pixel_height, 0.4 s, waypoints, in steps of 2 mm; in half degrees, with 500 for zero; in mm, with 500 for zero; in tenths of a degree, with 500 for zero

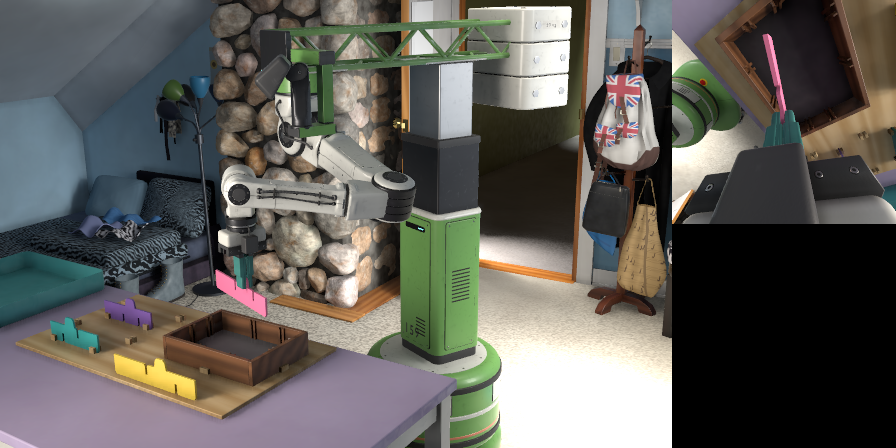R -219 617 1761, 0 100 0, -83 0 -56, 4. Base. Camera 1526, -1 27 96, 100 3 0

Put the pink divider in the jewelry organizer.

R251292445500460500496
